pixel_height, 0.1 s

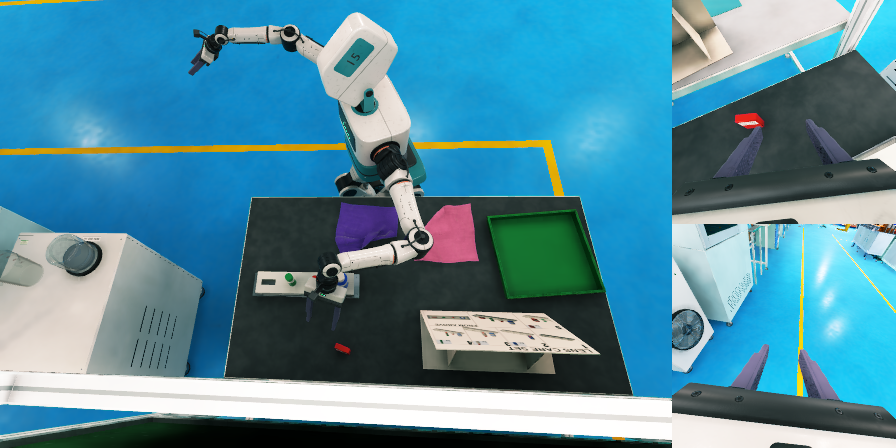R -780 1190 1378, -79 61 1, 2 0 100, 55. L -148 1241 193, -18 84 -51, -94 0 33, 80. Base. Camera 1375, -7 91 41, 100 8 0

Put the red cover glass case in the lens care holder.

R192066185 L331334126509503496500
